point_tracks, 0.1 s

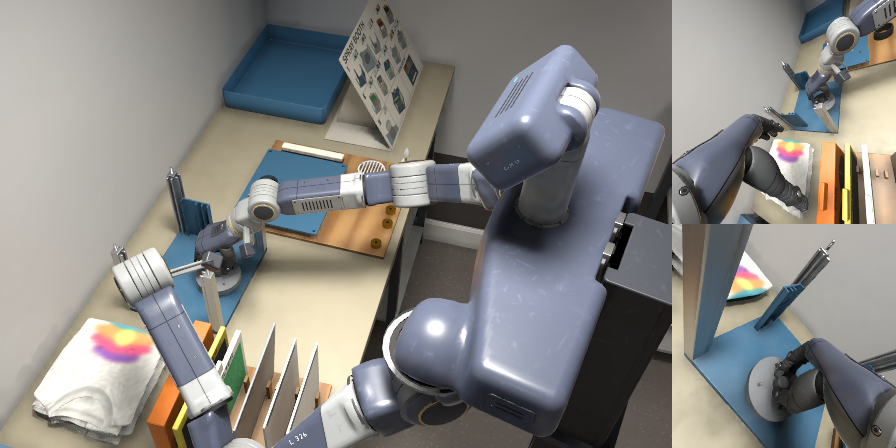R -263 101 1575, -3 68 73, -100 -3 -1, 12, tips 15 31 124, 23 57 126, 7 60 126, -10 42 56, -22 42 51. L -295 139 1219, 1 69 72, 37 67 -65, 96, tips 15 12 123, 21 -106 124, 4 -106 125, -13 -107 122, -28 -104 102. Base. Camera 2055, 0 -69 -72
0: (210.8, 232.4, 1.487)
1: (223.4, 269.1, 1.575)
2: (208.9, 268.7, 1.575)
3: (0.015, 0.031, 0.124)
4: (0.023, 0.057, 0.126)
5: (0.007, 0.060, 0.126)
6: (-0.010, 0.042, 0.056)
7: (-0.022, 0.042, 0.051)
10: (148.8, 257.9, 1.132)
11: (169.9, 330.1, 1.181)
12: (155.3, 279.9, 1.256)
13: (0.015, 0.012, 0.123)
14: (0.021, -0.106, 0.124)
15: (0.004, -0.106, 0.125)
16: (-0.013, -0.107, 0.122)
17: (-0.028, -0.104, 0.102)
base: (0.000, 0.000, 0.000)

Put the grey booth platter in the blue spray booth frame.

0: (211.4, 233.9, 1.491)
1: (221.2, 270.4, 1.579)
2: (212.1, 270.1, 1.579)
3: (0.015, 0.042, 0.121)
4: (0.022, 0.053, 0.124)
5: (0.006, 0.054, 0.123)
7: (-0.021, 0.041, 0.052)
10: (148.9, 257.9, 1.132)
11: (169.9, 330.1, 1.181)
12: (155.4, 279.8, 1.256)
